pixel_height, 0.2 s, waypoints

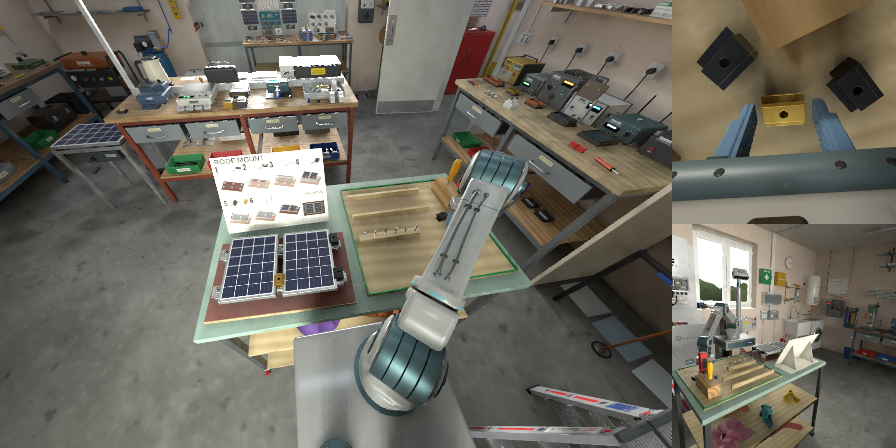R 491 695 599, 0 100 -1, 98 0 -18, 53. Base. Camera 737, 0 76 65, 100 0 0

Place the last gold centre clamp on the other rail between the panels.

R455223040500499500500 B500500500
